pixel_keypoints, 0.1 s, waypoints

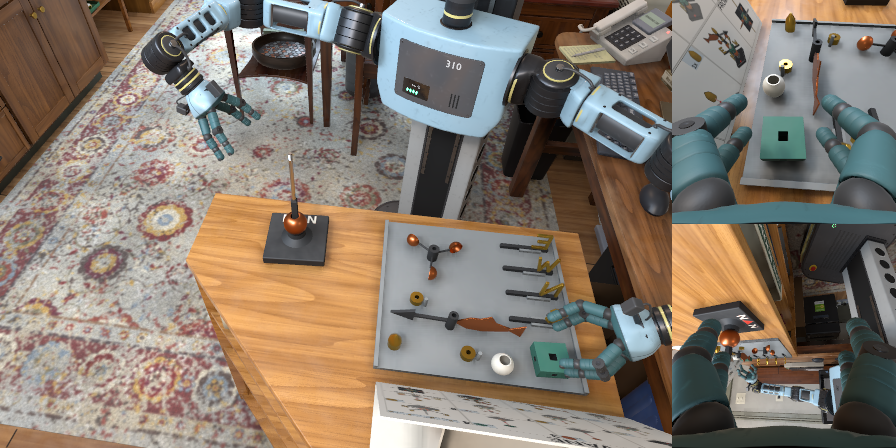R -221 -202 1059, 60 67 44, 33 -71 63, 112, tips 19 -66 131, 19 66 131, -19 66 131, -19 -66 131. L 384 201 789, -84 31 44, 7 -75 66, 68, tips 18 42 131, 19 -41 131, -19 -42 132, -19 42 131. Base. Camera 1584, 1 -66 -75

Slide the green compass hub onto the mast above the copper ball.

R363303501388392501414341500i500500500m500500500r500500500 L792669535709653533721728531t500500500i500501500m500500500r500500500 B500500500
